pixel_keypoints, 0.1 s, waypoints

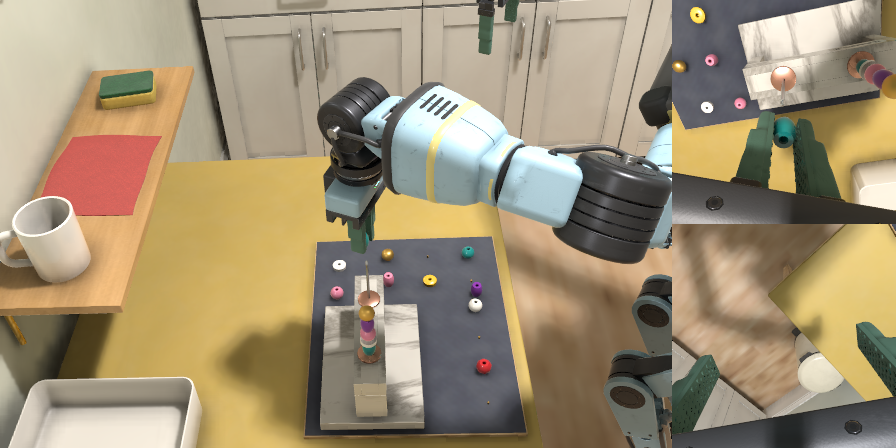R 283 -338 1312, 7 72 69, -50 62 -60, 110. L 37 20 1044, 6 72 69, -43 65 -63, 17. Camera 974, -7 -72 -69

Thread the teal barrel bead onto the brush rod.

R666125500673185500646237500 L522421500523527505529513495
